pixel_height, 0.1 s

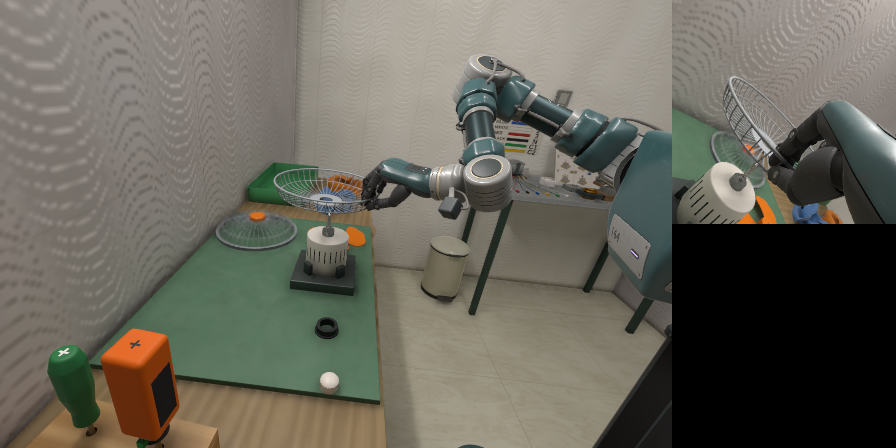R 84 218 598, -48 76 43, -70 -63 33, 0, tips 17 38 123, 21 51 126, 7 49 124, -12 50 121, -27 49 109. Base. Camera 464, 3 42 91, 100 -8 0

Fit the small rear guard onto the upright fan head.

R372202243501501500500t503536480i497475487m498491495r501495497l501500500 B500500500
